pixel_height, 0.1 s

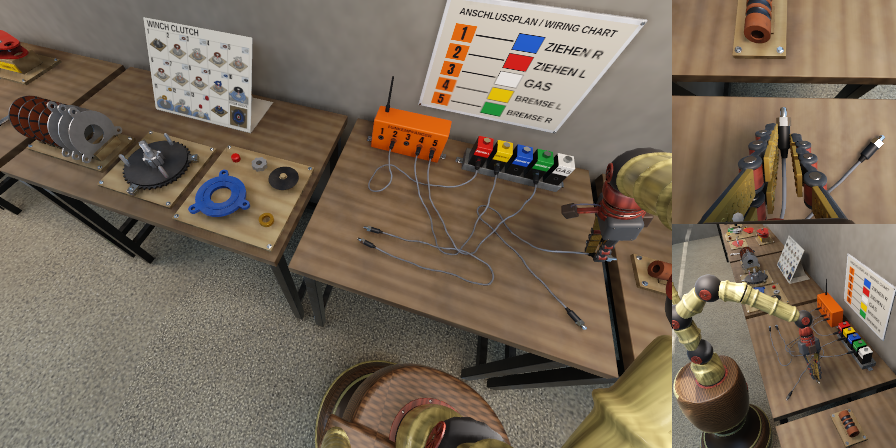R 636 629 306, 40 91 -11, -27 0 -96, 13. Base. Camera 736, 0 85 52, 100 0 0

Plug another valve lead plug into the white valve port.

R595243107500481497487 B500500500
